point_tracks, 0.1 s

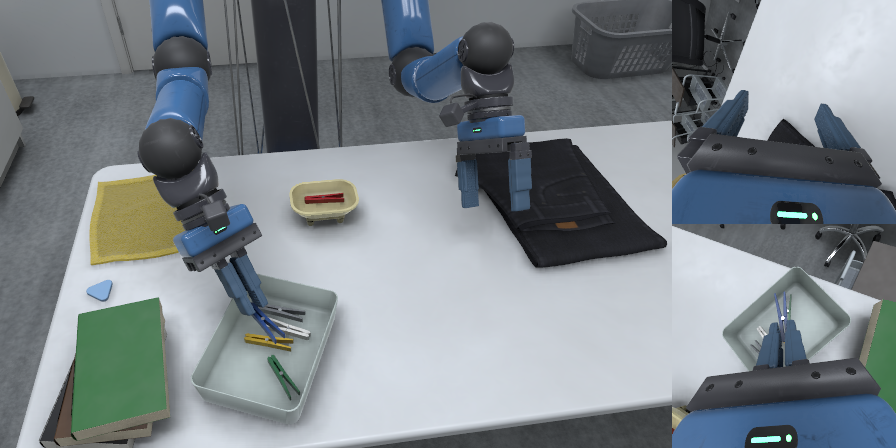R -113 103 732, 42 89 20, -75 46 -48, 10. L 239 -35 832, 9 99 13, -47 -7 88, 94. Camera 692, 0 -72 -70
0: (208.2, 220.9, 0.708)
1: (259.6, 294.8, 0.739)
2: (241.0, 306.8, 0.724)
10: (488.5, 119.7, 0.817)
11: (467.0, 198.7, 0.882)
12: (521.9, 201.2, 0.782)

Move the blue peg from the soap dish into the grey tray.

0: (203.8, 241.9, 0.695)
1: (247.9, 322.5, 0.718)
2: (234.1, 329.8, 0.710)
10: (488.6, 119.8, 0.817)
11: (467.1, 198.8, 0.882)
12: (522.0, 201.4, 0.782)
